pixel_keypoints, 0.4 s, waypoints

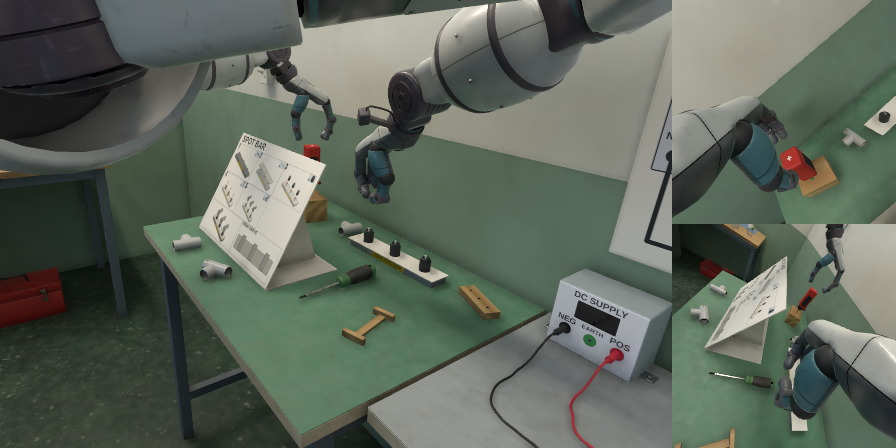R 71 -47 896, -4 93 37, -33 -36 87, 6, tips 24 40 134, 26 77 136, 9 54 92. L -70 -265 1311, -4 93 36, -92 10 -38, 62, tips 21 -17 153, 30 -99 154, 6 -99 154. Base. Camera 496, 4 -93 -37

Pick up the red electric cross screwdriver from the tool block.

R537375499537467496531460502t500500500i500500500m500500500 L477306502463369504486367502t500499500i500500500m500499500 B500500500
